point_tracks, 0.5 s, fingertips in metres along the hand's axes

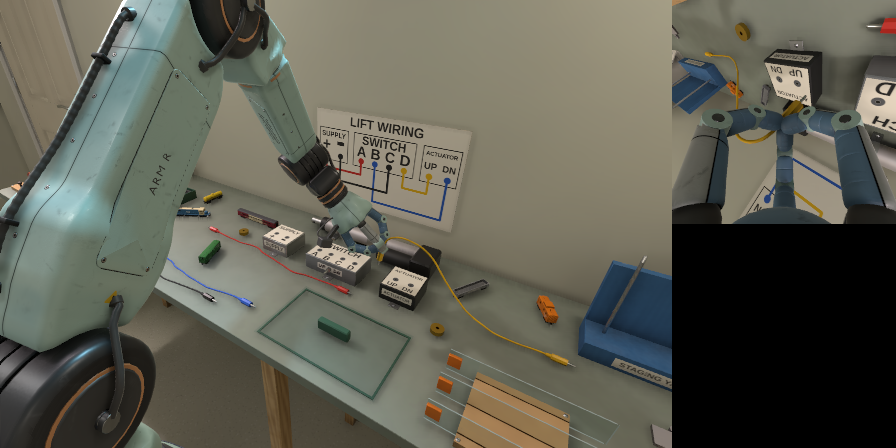R 98 55 748, 64 71 30, -22 -20 95, 1, tips 0 -10 133, 5 3 130, -8 6 133. Base. Camera 1391, 2 -87 -49
0: (345.5, 208.4, 0.712)
1: (382.7, 250.2, 0.738)
2: (379.3, 247.5, 0.758)
3 thumb: (0.000, -0.010, 0.133)
4 index: (0.005, 0.003, 0.130)
5 middle: (-0.008, 0.006, 0.133)
base: (0.000, 0.000, 0.000)

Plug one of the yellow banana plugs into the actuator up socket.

0: (354.3, 226.0, 0.720)
1: (395.3, 263.3, 0.742)
2: (391.8, 260.9, 0.761)
3 thumb: (0.000, 0.001, 0.125)
4 index: (-0.004, -0.003, 0.123)
5 middle: (0.005, -0.003, 0.122)
